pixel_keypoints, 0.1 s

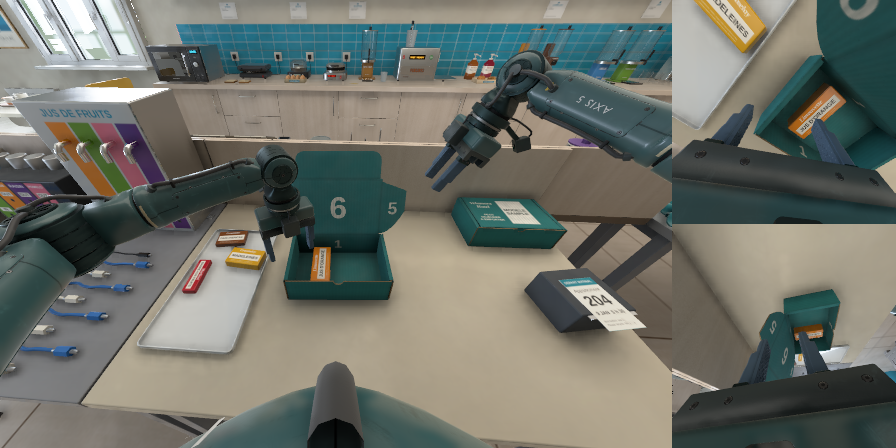R 216 -99 504, -41 65 64, 0 70 -72, 41. L -104 58 539, 0 76 65, 90 -29 34, 82. Base. Head 0 40. Camera 501, 0 -77 -64

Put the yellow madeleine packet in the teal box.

L432475500461523509420550490 E500501
